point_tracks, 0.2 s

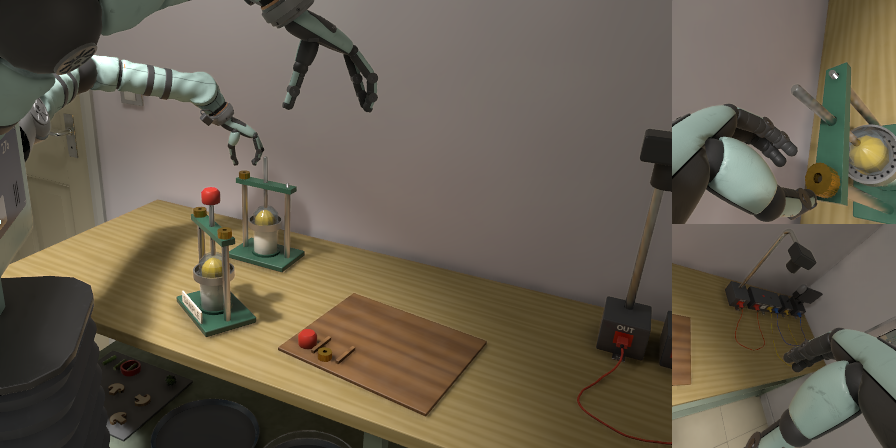R -10 -155 789, -4 92 39, 98 -4 18, 81, tips 13 -10 103, 18 89 104, 3 90 105. L -229 -160 1568, -4 92 39, -96 7 -26, 32, tips 13 -17 105, 20 -62 105, 5 -62 105. Base. Camera 723, 4 -92 -39
0: (330.2, 0.7, 0.743)
1: (287.5, 100.8, 0.780)
2: (365.5, 100.8, 0.799)
3: (0.013, -0.010, 0.103)
4: (0.018, 0.089, 0.104)
5: (0.003, 0.090, 0.105)
10: (243.1, 112.7, 1.521)
11: (233.6, 160.2, 1.561)
12: (254.4, 159.3, 1.575)
13: (0.013, -0.017, 0.105)
14: (0.020, -0.062, 0.105)
15: (0.005, -0.062, 0.105)
base: (0.000, 0.000, 0.000)

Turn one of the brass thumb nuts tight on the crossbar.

10: (243.0, 112.8, 1.520)
11: (233.8, 160.6, 1.558)
12: (254.2, 159.1, 1.576)
